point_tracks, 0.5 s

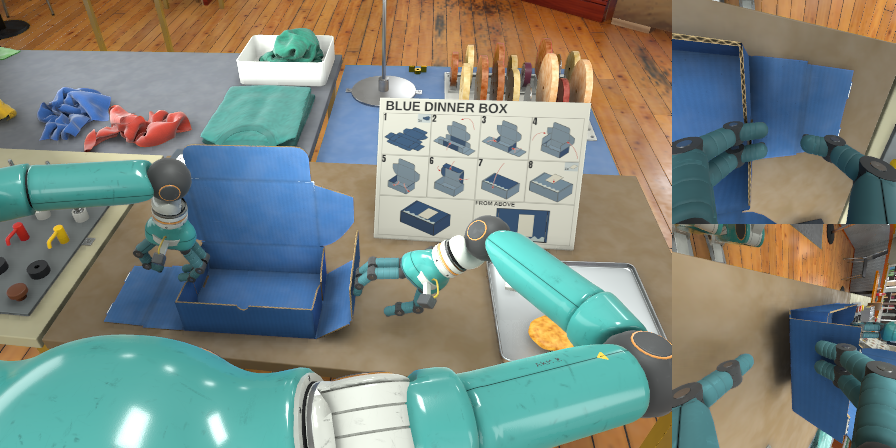R 69 133 959, -72 47 51, -69 -59 -42, 65, tips 0 -42 142, 12 41 143, -12 41 142. L -318 95 1039, -18 72 67, -98 -21 -5, 31, tips 0 25 129, 12 -23 131, -12 -24 131. Base. Camera 805, -5 -76 -65
0: (428.0, 268.6, 0.898)
1: (389.1, 310.0, 0.977)
2: (357.8, 284.5, 0.941)
3: (0.000, -0.042, 0.142)
4: (0.012, 0.041, 0.143)
5: (-0.012, 0.041, 0.142)
10: (169.5, 228.2, 0.958)
11: (157.8, 269.6, 1.037)
12: (184.1, 274.9, 1.040)
13: (0.000, 0.025, 0.129)
14: (0.012, -0.023, 0.131)
15: (-0.012, -0.024, 0.131)
base: (0.000, 0.000, 0.000)

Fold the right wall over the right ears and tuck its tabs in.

0: (372.3, 255.9, 0.893)
1: (344.9, 301.3, 0.975)
2: (308.1, 277.7, 0.944)
4: (0.012, 0.041, 0.142)
10: (170.9, 232.2, 0.964)
11: (155.2, 272.5, 1.041)
12: (185.3, 279.3, 1.045)
13: (0.000, 0.024, 0.130)
14: (0.012, -0.029, 0.134)
15: (-0.012, -0.033, 0.135)
